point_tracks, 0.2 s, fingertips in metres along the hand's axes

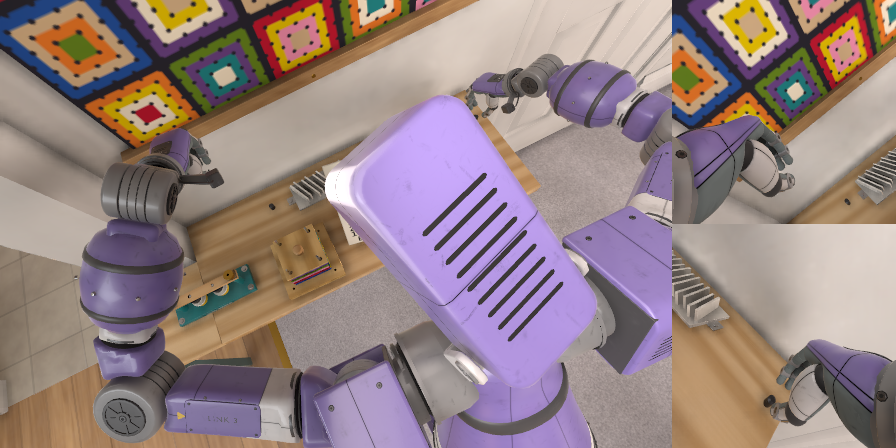R 399 -321 987, 16 33 93, -63 -69 35, 28, tips 15 26 124, 23 68 126, 6 68 125, -10 40 66. L -242 -103 644, 9 18 98, 34 92 -20, 11, tips 14 -34 124, 23 -60 125, 7 -60 125, -10 -40 66. Base. Camera 926, -16 -33 -93
0: (488.6, 77.3, 0.875)
1: (484.6, 112.9, 0.978)
2: (471.5, 103.0, 0.995)
3 thumb: (0.015, 0.026, 0.124)
4 index: (0.023, 0.068, 0.126)
5 middle: (0.006, 0.068, 0.125)
6 ring: (-0.010, 0.040, 0.066)
10: (165.5, 139.4, 0.527)
11: (204.5, 174.2, 0.641)
12: (199.9, 158.9, 0.648)
13 thumb: (0.014, -0.034, 0.124)
14 index: (0.023, -0.060, 0.125)
15 middle: (0.007, -0.060, 0.125)
16 ring: (-0.010, -0.040, 0.066)
base: (0.000, 0.000, 0.000)

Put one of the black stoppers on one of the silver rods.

0: (488.4, 77.4, 0.875)
1: (484.5, 113.0, 0.978)
2: (471.3, 103.2, 0.995)
5 middle: (0.006, 0.069, 0.125)
10: (165.6, 139.4, 0.527)
11: (204.5, 174.1, 0.641)
12: (200.0, 159.0, 0.648)
15 middle: (0.007, -0.059, 0.125)
16 ring: (-0.010, -0.041, 0.065)
